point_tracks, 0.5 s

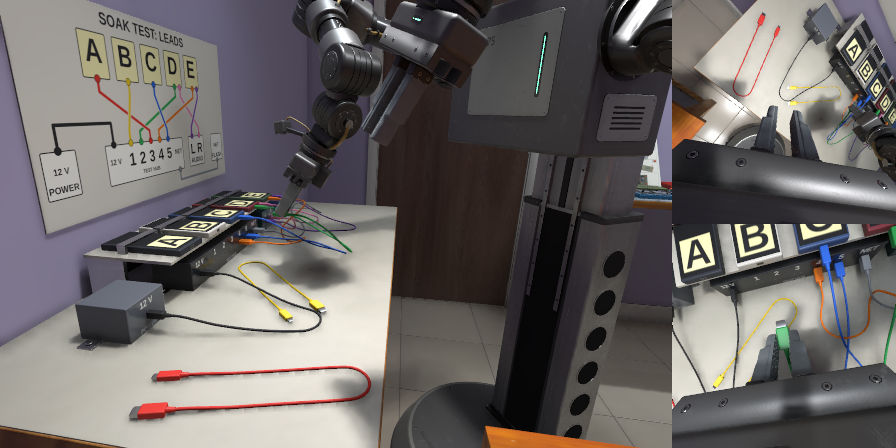R -104 -31 754, -51 80 32, 16 -28 95, 15. L 47 -106 417, -47 79 39, -30 -56 77, 17. Base. Camera 321, 2 -96 -29
0: (312.0, 155.4, 0.715)
1: (279.9, 209.3, 0.738)
2: (285.0, 205.1, 0.770)
10: (441.7, 17.5, 0.370)
11: (371.6, 120.8, 0.432)
12: (384.6, 133.2, 0.403)
base: (0.000, 0.000, 0.000)

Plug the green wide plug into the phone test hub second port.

0: (287.7, 173.8, 0.729)
1: (258.1, 225.1, 0.758)
2: (261.6, 222.3, 0.777)
10: (442.8, 17.5, 0.369)
11: (372.4, 121.0, 0.431)
12: (385.5, 133.4, 0.402)
